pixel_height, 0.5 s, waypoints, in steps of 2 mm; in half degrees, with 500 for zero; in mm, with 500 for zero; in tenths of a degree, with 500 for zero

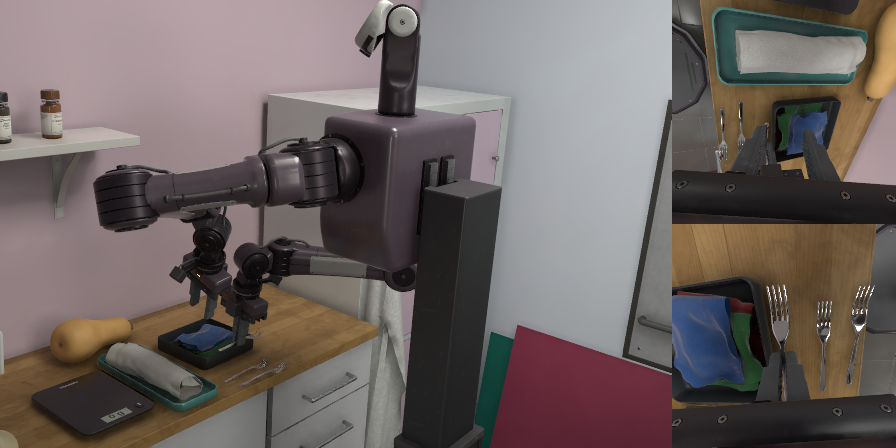R -188 759 1613, -12 99 9, 76 16 -63, 5. L -257 634 1501, -16 92 35, -74 -35 58, 40. Base. Camera 1708, 2 27 96, 100 -6 0

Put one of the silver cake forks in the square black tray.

R207324476503496501499 L201305537 B500500500
